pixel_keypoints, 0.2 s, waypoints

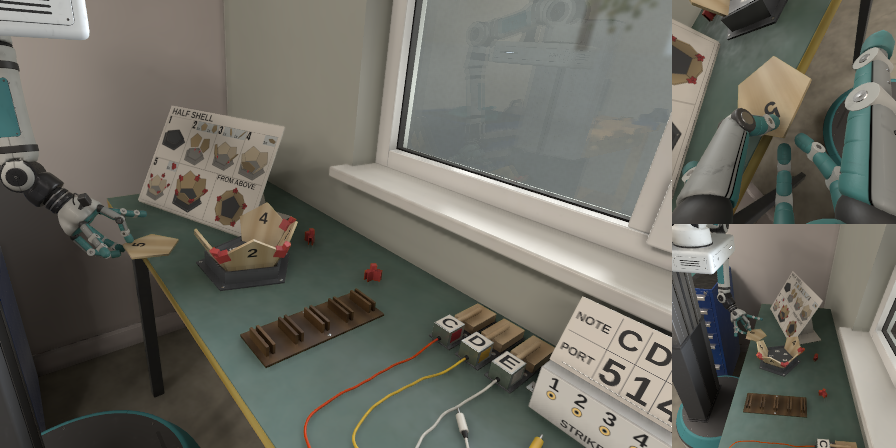R -523 51 1005, 71 63 32, -71 66 25, 28, tips 0 -22 147, 110 -36 132, 13 18 147, -13 18 147, -112 -36 130. Base. Camera 486, 7 -91 -40

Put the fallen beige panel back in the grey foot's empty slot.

R246483500297519500284540501i503499497m500500500r500500500l499500499 B500500500
